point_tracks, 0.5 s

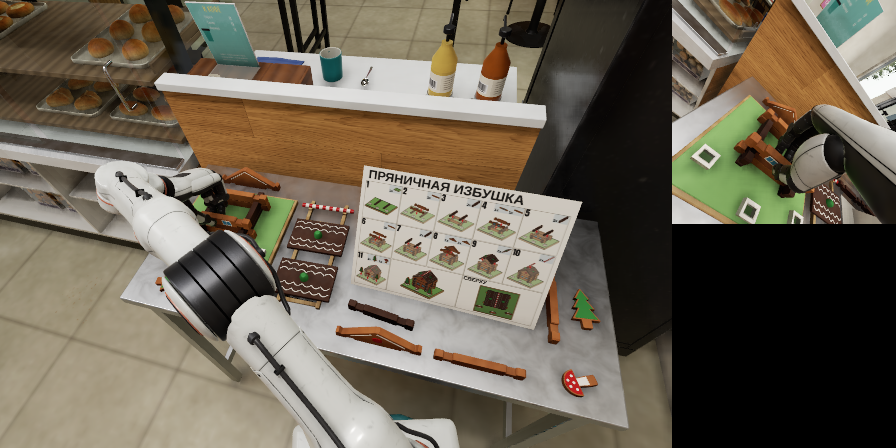R -320 -22 984, 27 60 75, 24 -80 55, 11, tips 21 51 176, 33 84 177, 8 83 177, -14 61 79, -31 60 72. Base. Camera 837, -9 -60 -80
0: (186.5, 183.5, 0.894)
1: (210.1, 219.3, 0.975)
2: (215.0, 209.9, 0.993)
3: (0.021, 0.051, 0.176)
4: (0.033, 0.084, 0.177)
5: (0.008, 0.083, 0.177)
6: (-0.014, 0.061, 0.079)
7: (-0.031, 0.060, 0.072)
base: (0.000, 0.000, 0.000)

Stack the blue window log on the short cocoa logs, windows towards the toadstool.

0: (190.0, 188.6, 0.907)
1: (213.8, 221.2, 0.993)
2: (216.8, 215.2, 1.004)
3: (0.023, 0.063, 0.173)
4: (0.032, 0.080, 0.176)
5: (0.009, 0.078, 0.175)
7: (-0.031, 0.059, 0.072)
